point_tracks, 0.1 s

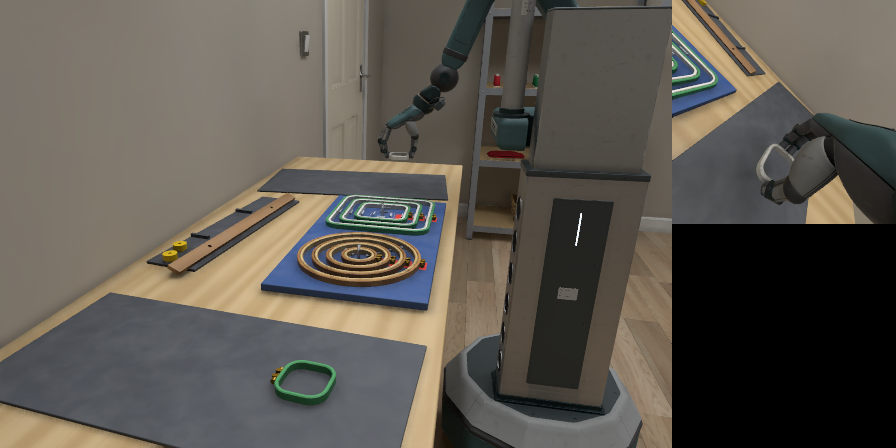R 180 -202 1445, 1 94 34, -98 -6 18, 51, tips 15 14 124, 21 80 125, 4 80 125. Base. Camera 400, 0 -94 -34
0: (399.6, 109.5, 1.405)
1: (410.7, 152.7, 1.439)
2: (385.7, 151.9, 1.452)
3: (0.015, 0.014, 0.124)
4: (0.021, 0.080, 0.125)
5: (0.004, 0.080, 0.125)
base: (0.000, 0.000, 0.000)

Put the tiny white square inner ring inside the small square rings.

0: (399.6, 109.5, 1.404)
1: (408.0, 152.6, 1.440)
2: (388.2, 152.0, 1.450)
3: (0.016, 0.031, 0.122)
4: (0.021, 0.069, 0.124)
5: (0.004, 0.074, 0.124)
base: (-0.037, 0.000, -0.009)
